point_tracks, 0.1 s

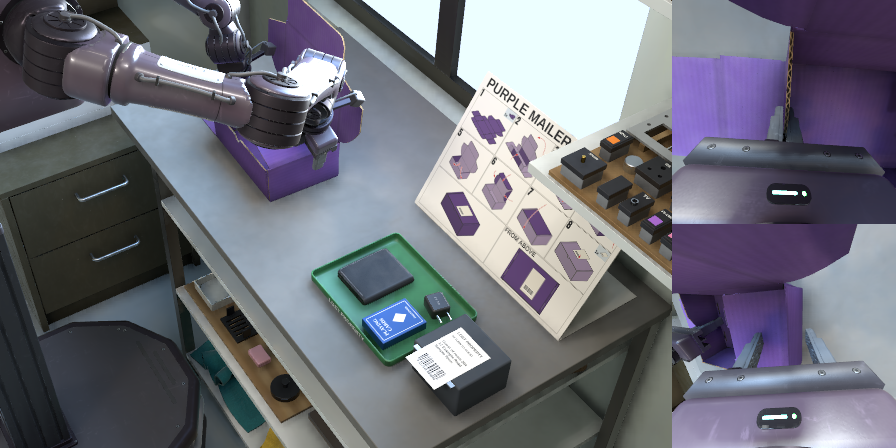R -54 -146 1854, -9 38 92, 51 81 -29, 61. L -183 -231 2057, 19 62 76, 51 61 -61, 3. Base. Camera 1282, 1 -72 -69
0: (312.1, 119.4, 1.744)
1: (297.6, 132.7, 1.866)
2: (318.1, 165.2, 1.843)
10: (236.7, 77.1, 1.966)
11: (253.8, 120.3, 2.050)
12: (249.1, 114.7, 2.064)
base: (0.000, 0.000, 0.000)

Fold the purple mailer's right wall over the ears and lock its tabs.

0: (305.5, 112.3, 1.759)
1: (293.0, 129.5, 1.881)
2: (313.7, 160.7, 1.852)
10: (236.9, 80.7, 1.971)
11: (253.5, 123.6, 2.056)
12: (249.5, 118.8, 2.069)
